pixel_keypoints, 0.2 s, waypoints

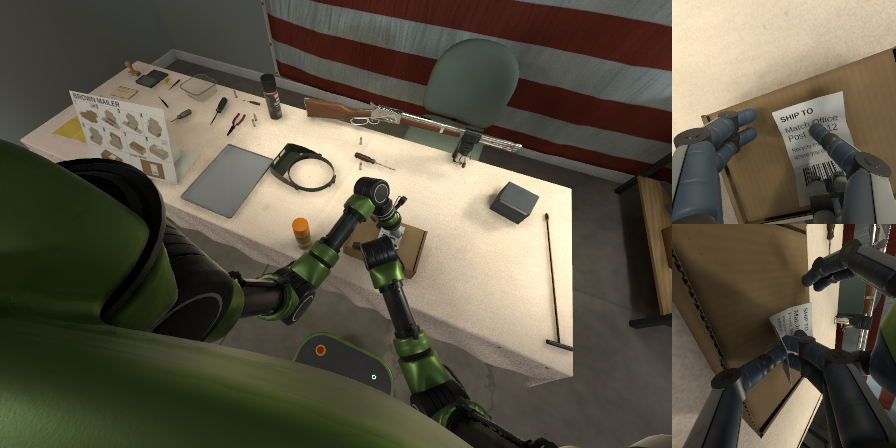R 167 67 866, 37 -30 88, 29 -86 -41, 0, tips 0 -5 144, 12 5 145, -12 7 146. L 171 4 908, 12 19 97, 68 70 -22, 57, tips 0 37 145, 12 -38 146, -12 -37 146. Base. Head 24 60. Camera 1627, 0 -50 -87

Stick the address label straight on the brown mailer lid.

R541551500548532500550525500t500521488i500482490m500478488 L549493508556517507538491508t500511501i500500500m500500500 B500500500 E499500
